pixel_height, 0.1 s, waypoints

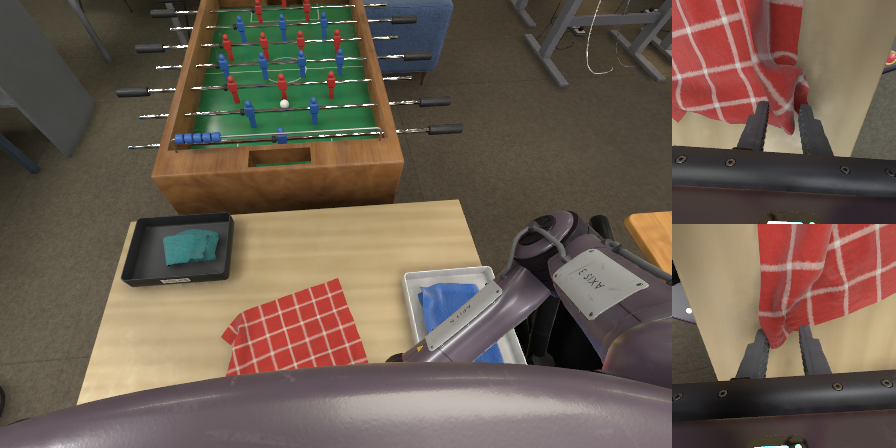R 84 788 46, -2 97 26, -8 -26 96, 30. L -205 788 23, -2 96 26, 8 26 -96, 30. Base. Camera 814, 0 85 53, 100 0 0

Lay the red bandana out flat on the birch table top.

R377405065 L233418064 B500500500
